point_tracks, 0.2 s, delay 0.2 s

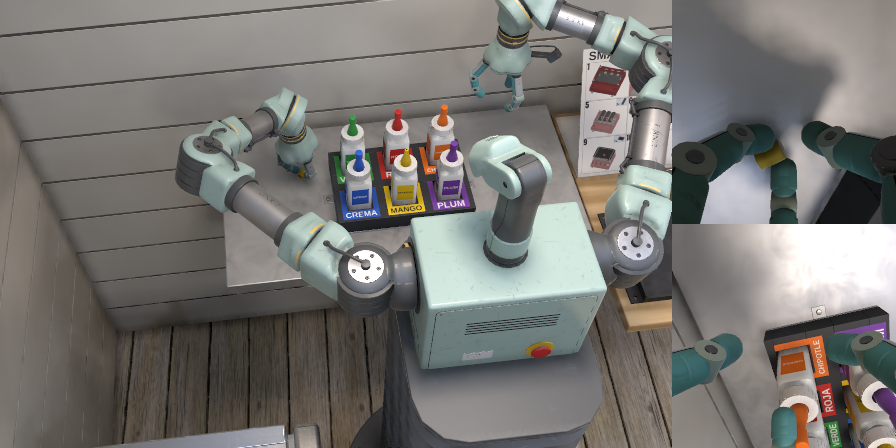R 341 -273 1734, 1 57 82, -60 66 -46, 60, tips 0 -38 146, 33 19 146, -33 19 146. L -75 -129 1907, 11 43 90, 45 -83 34, 20, tips 0 22 147, 13 -8 149, -14 -8 148. Base. Camera 1497, -2 -58 -81
0: (508.2, 49.2, 1.636)
1: (508.5, 81.0, 1.753)
2: (488.9, 103.5, 1.716)
3: (0.000, -0.038, 0.146)
4: (0.033, 0.019, 0.146)
5: (-0.033, 0.019, 0.146)
10: (294.2, 139.4, 1.799)
11: (306.4, 159.5, 1.913)
12: (298.3, 173.5, 1.900)
13: (0.000, 0.022, 0.147)
14: (0.013, -0.008, 0.149)
15: (-0.014, -0.008, 0.148)
base: (0.000, 0.000, 0.000)

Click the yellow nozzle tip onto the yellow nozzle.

0: (507.9, 49.2, 1.636)
1: (508.3, 80.9, 1.752)
2: (488.6, 103.6, 1.716)
3: (0.000, -0.039, 0.146)
10: (282.7, 159.4, 1.783)
11: (303.2, 160.2, 1.898)
12: (297.2, 175.0, 1.899)
13: (0.000, 0.022, 0.146)
14: (0.011, -0.008, 0.148)
15: (-0.011, -0.008, 0.147)
